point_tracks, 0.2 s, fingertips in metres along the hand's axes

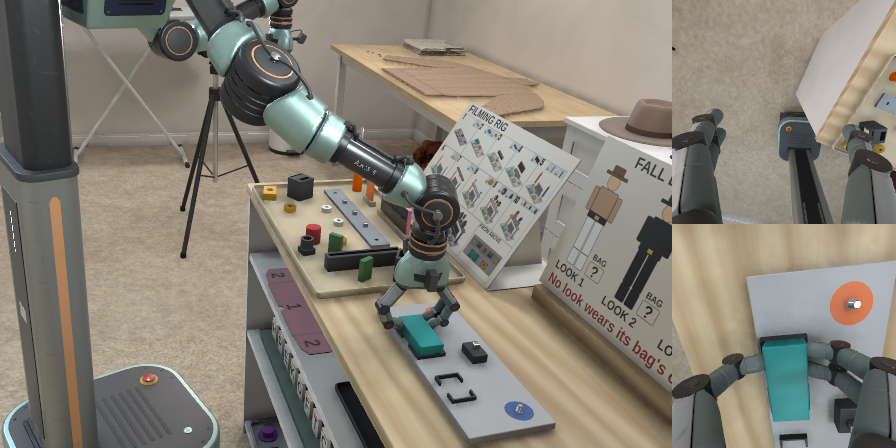R 127 173 1155, -10 88 47, 96 -4 28, 37, tips 0 -26 129, 12 28 130, -12 29 130. L -155 -377 1845, -7 91 41, 60 37 -71, 126, tips 0 75 145, 12 -74 147, -12 -74 147. Base. Camera 643, 8 -91 -41
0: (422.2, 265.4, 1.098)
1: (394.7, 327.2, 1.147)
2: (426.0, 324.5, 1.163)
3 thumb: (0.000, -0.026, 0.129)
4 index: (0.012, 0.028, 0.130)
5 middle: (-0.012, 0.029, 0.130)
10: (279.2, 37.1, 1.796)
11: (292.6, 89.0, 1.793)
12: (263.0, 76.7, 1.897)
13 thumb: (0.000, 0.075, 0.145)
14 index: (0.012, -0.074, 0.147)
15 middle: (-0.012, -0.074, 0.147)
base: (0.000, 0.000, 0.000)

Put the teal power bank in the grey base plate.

0: (421.8, 265.5, 1.099)
1: (398.7, 327.0, 1.149)
2: (421.5, 325.0, 1.161)
3 thumb: (0.000, -0.014, 0.123)
4 index: (0.012, 0.019, 0.127)
5 middle: (-0.012, 0.020, 0.127)
10: (279.2, 37.0, 1.796)
11: (292.6, 88.8, 1.794)
12: (263.0, 76.6, 1.897)
